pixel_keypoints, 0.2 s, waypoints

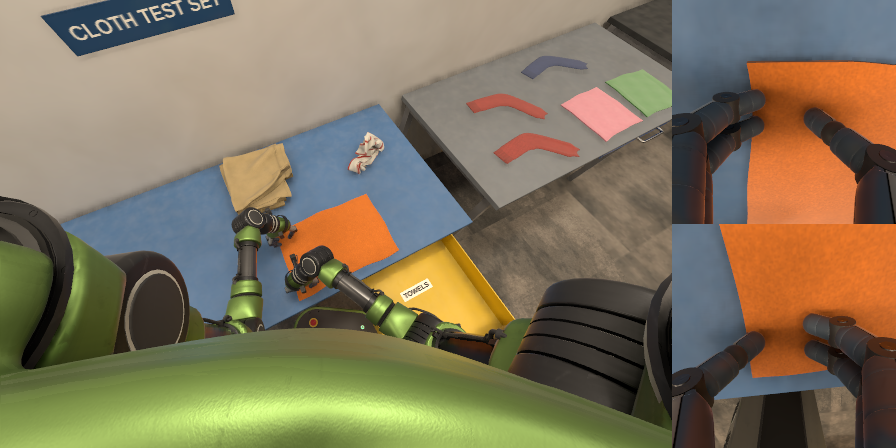R -117 221 910, 0 40 92, 91 -37 16, 30, tips 0 -24 146, 12 23 147, -12 23 147. L -203 58 983, 0 41 91, 89 -41 19, 30, tips 0 24 146, 12 -23 147, -12 -23 147. Base. Head 5 66. Camera 1740, 0 -41 -91

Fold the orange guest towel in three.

R463580503462593504472587501t500511496i500491497m500491497 L442502503452518501443524504t500489497i500508498m500508498 B500500500 E500500
